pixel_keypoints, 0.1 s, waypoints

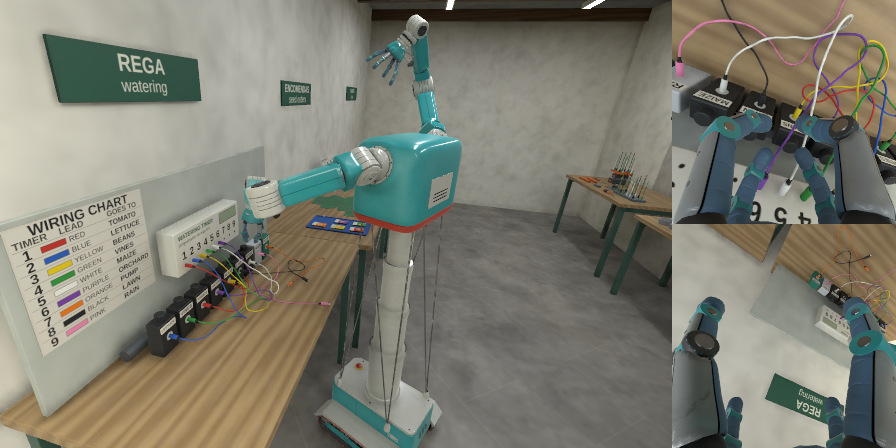R 186 -651 1418, -65 64 40, -39 17 -90, 126, tips 0 -73 123, 72 0 123, 0 72 123, -72 0 123. L -329 54 1299, -17 91 38, 79 35 -50, 34, tips 0 24 123, 24 0 123, 0 -24 123, -24 0 123. Base. Camera 777, 5 -93 -36

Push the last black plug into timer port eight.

R563234499547277499537264499 L429488532437531537421528518i501500500m500500500r500500500 B500500500
